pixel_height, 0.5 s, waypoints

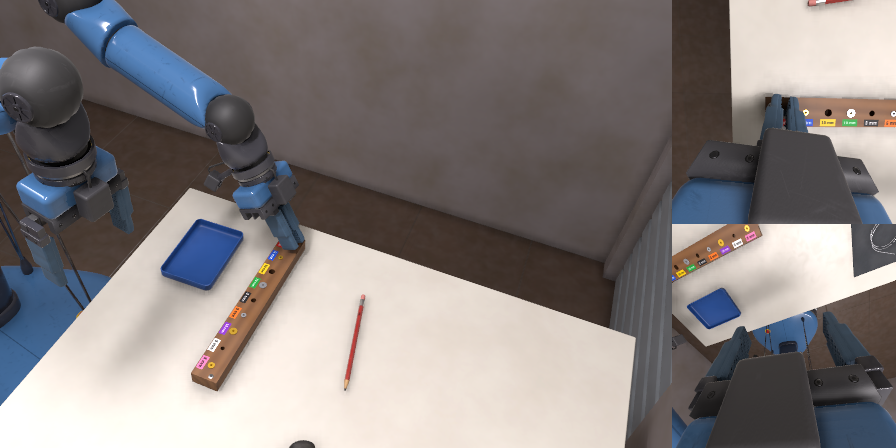R -261 595 537, 0 100 0, -55 0 -84, 94. L -29 793 747, 43 87 -25, -51 0 -86, 9. Camera 832, 4 71 70, 100 -6 0

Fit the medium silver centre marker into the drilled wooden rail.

R089245237 L290234051500500500510
